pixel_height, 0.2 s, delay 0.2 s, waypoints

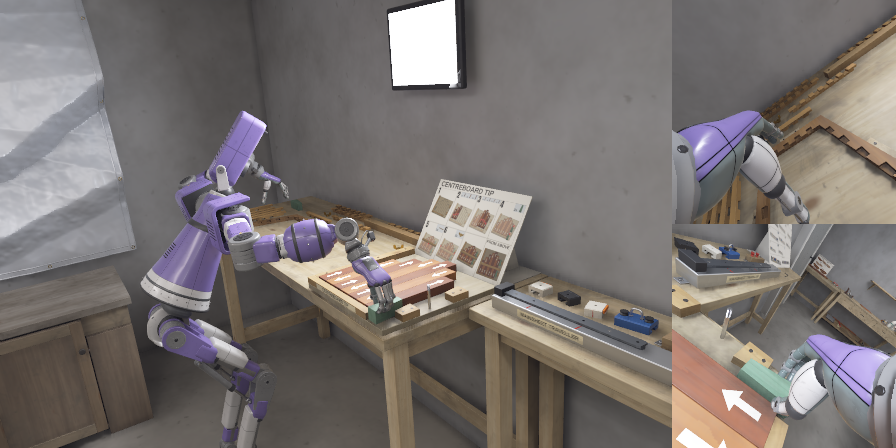R 61 639 1345, 1 100 1, 58 0 -81, 28, tips 15 26 124, 22 68 125, 4 69 125, -12 69 122. L -336 552 2374, 0 100 0, -87 0 -49, 96, tips 15 12 123, 21 -106 124, 4 -106 125, -13 -107 122. Base. Camera 703, -3 28 96, 99 10 0

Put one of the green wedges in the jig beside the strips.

R389301059499503500485t501528490i499485496m500493498r500495498 L274198151 B500500500
